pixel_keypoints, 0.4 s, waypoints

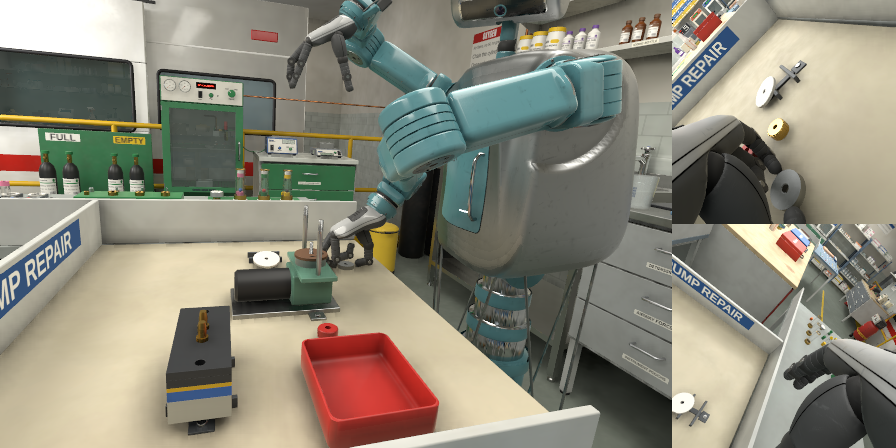R -31 -292 823, -6 97 24, -99 -3 -13, 96, tips 15 -12 123, 21 106 124, 4 106 125. L 21 94 825, -6 97 24, 96 -1 28, 23, tips 17 -20 107, 16 -73 108, 6 -44 67. Base. Camera 284, 6 -97 -24

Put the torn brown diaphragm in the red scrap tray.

R488196500 L513480499520563500498564498t500500500i500500500m500500507 B500500500
